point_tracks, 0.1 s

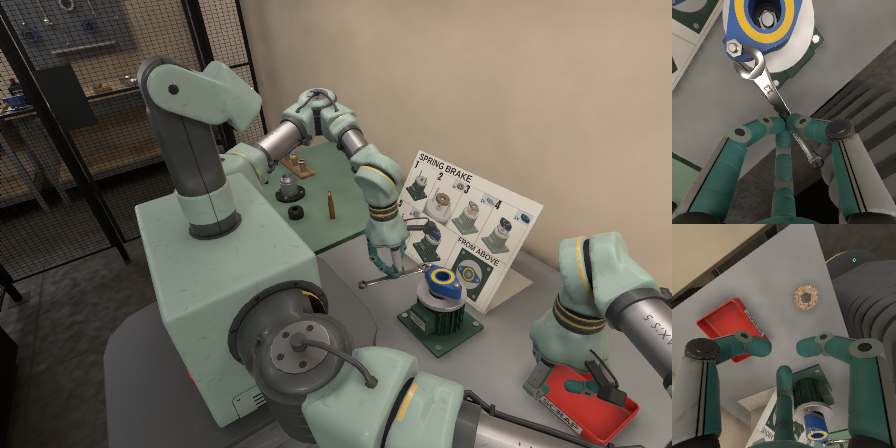R 334 246 580, 10 82 57, -88 -20 43, 30, tips 0 -23 132, 20 12 133, -20 12 133. L 130 105 852, 20 84 51, 23 46 -86, 1, tips 0 12 145, 4 -5 145, -6 -4 146. Base. Camera 758, -10 -82 -57
0: (570.5, 331.3, 0.512)
1: (569.0, 388.2, 0.569)
2: (532.6, 375.9, 0.591)
3: (0.000, -0.023, 0.132)
4: (0.020, 0.012, 0.133)
5: (-0.020, 0.012, 0.133)
10: (385.2, 225.2, 0.791)
11: (393.8, 271.9, 0.843)
12: (390.4, 266.6, 0.861)
13: (0.000, 0.012, 0.145)
14: (0.004, -0.005, 0.145)
15: (-0.006, -0.004, 0.146)
base: (0.000, 0.000, 0.000)

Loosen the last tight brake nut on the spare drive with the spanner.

0: (570.5, 331.3, 0.512)
1: (569.1, 388.2, 0.569)
2: (532.7, 376.0, 0.591)
3: (0.000, -0.023, 0.133)
4: (0.020, 0.012, 0.132)
5: (-0.020, 0.012, 0.132)
10: (386.7, 224.9, 0.792)
11: (397.1, 274.5, 0.834)
12: (390.1, 263.6, 0.871)
13: (0.000, -0.009, 0.132)
14: (-0.022, 0.012, 0.121)
15: (0.022, 0.013, 0.120)
